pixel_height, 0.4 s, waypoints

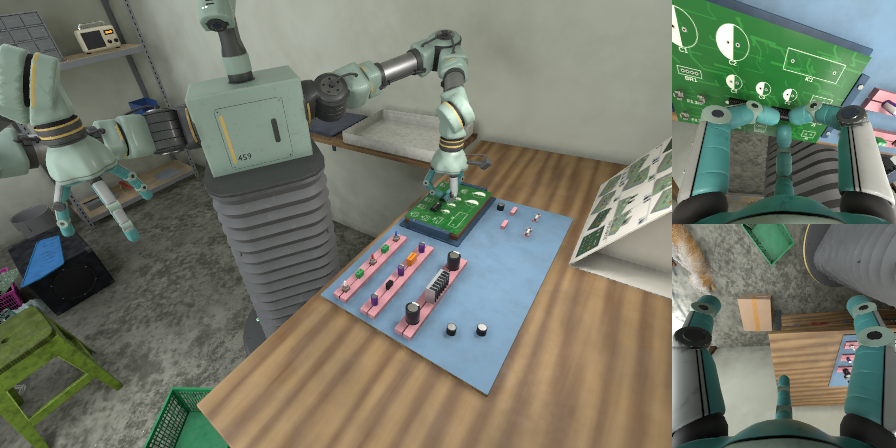R -438 306 498, 0 100 0, 96 0 28, 142, tips 0 -82 147, 71 41 147, -71 41 147. L 249 543 814, -3 100 -2, 8 -2 -100, 13, tips 0 15 132, 12 -7 132, -12 -7 132. Base. Camera 624, -7 59 80, 99 12 0

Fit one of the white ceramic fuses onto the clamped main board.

R115216318 L478200090490418507501t500500500i501500501m499500501 B500500500
